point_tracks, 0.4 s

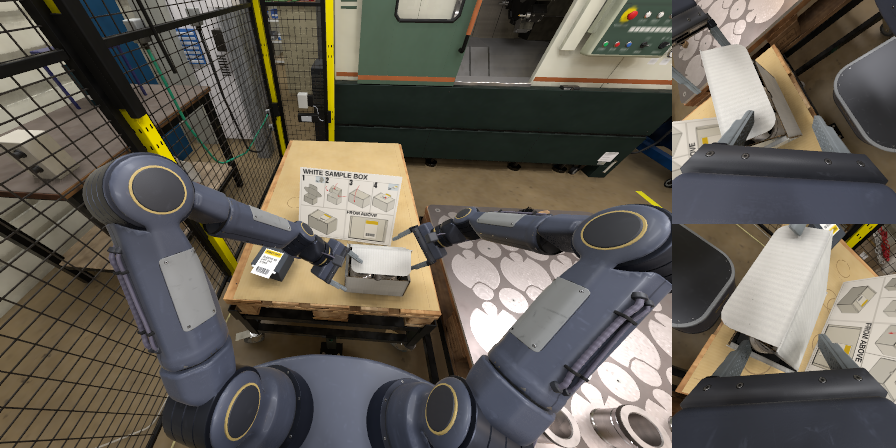R 226 97 748, -62 44 66, -38 -89 23, 97. L 44 151 682, 63 52 58, -52 83 -17, 85. Base. Head 5 48. Camera 952, 0 -67 -75
0: (435.5, 237.8, 0.669)
1: (410.9, 268.4, 0.734)
2: (394.9, 236.0, 0.762)
10: (323.4, 255.6, 0.613)
11: (340.5, 287.8, 0.674)
12: (358.2, 257.8, 0.691)
base: (0.000, 0.000, 0.000)
head: (0.086, 0.839)

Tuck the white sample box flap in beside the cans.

0: (438.8, 238.6, 0.671)
1: (414.8, 270.9, 0.734)
2: (397.1, 234.9, 0.765)
10: (324.5, 253.3, 0.636)
11: (340.8, 284.8, 0.696)
12: (357.9, 255.8, 0.715)
